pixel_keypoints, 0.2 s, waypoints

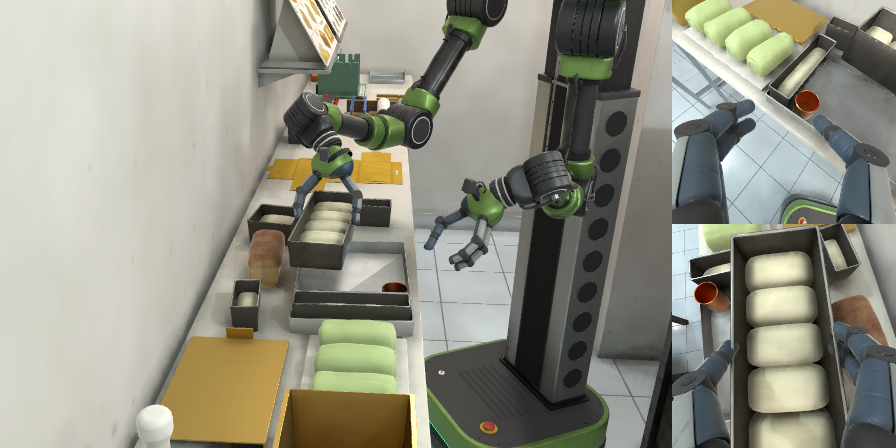R -19 -17 1481, -10 97 -20, -99 -7 15, 102, tips 0 -61 146, 12 58 147, -12 58 147. L 207 52 1339, -66 74 -9, -51 -36 78, 63, tips 0 41 146, 12 -40 147, -12 -39 147. Base. Camera 726, 1 -91 -41

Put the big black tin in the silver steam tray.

R491422485515505489464504480t500529501i500474500m500473500 L647470500594527500621552500t500500500i500499500m500500500 B500500500
